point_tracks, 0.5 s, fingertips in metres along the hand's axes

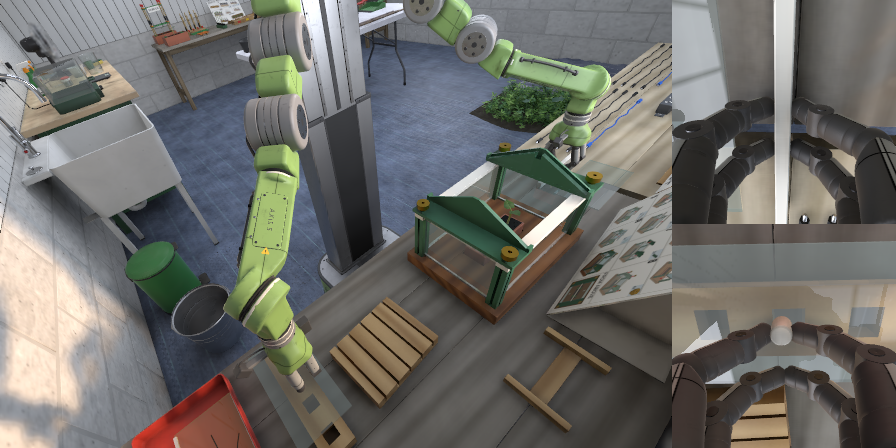R -70 287 614, 16 72 68, -61 -47 64, 10, tips 18 -14 145, 18 12 144, -18 6 142, -18 -5 142. L 691 -179 964, 17 72 68, -60 -47 65, 9, tips 18 12 147, 18 -14 147, -18 -13 147, -18 12 147. Base. Camera 661, -17 -72 -68
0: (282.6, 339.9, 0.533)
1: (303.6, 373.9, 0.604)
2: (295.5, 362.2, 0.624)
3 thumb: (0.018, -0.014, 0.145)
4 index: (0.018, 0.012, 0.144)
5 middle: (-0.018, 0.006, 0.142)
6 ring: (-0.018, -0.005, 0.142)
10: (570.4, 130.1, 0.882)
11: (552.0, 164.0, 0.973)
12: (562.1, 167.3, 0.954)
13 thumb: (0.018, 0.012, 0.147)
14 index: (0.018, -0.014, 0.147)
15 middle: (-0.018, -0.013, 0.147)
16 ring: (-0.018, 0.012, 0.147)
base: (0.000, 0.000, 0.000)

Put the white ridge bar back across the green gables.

0: (282.5, 340.1, 0.533)
1: (302.2, 372.0, 0.608)
2: (296.8, 364.3, 0.621)
3 thumb: (0.018, -0.001, 0.140)
4 index: (0.018, -0.007, 0.135)
5 middle: (-0.018, -0.005, 0.137)
6 ring: (-0.018, 0.006, 0.137)
10: (571.3, 127.6, 0.877)
11: (554.3, 162.4, 0.965)
12: (561.2, 164.6, 0.952)
13 thumb: (0.018, -0.007, 0.138)
14 index: (0.018, 0.013, 0.134)
15 middle: (-0.018, 0.011, 0.134)
16 ring: (-0.018, -0.013, 0.134)
